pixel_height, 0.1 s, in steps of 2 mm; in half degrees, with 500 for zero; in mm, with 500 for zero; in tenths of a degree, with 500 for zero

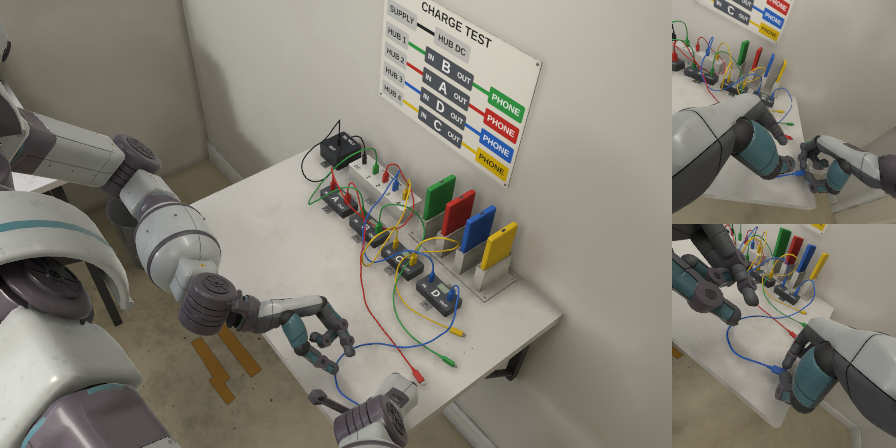R 79 1058 508, -11 99 9, 64 0 77, 0, tips 24 44 133, 27 71 135, 9 55 84. L 2 965 584, 64 55 -54, -62 -5 -78, 12, tips 22 -35 153, 23 -80 155, 9 -54 93. Base. Camera 1882, 0 73 69, 100 0 0

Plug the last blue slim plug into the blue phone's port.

R378411418511500513500t500507497i501494497m500501497 L349374443500500500499t500500500i500500500m500500500 B500500500
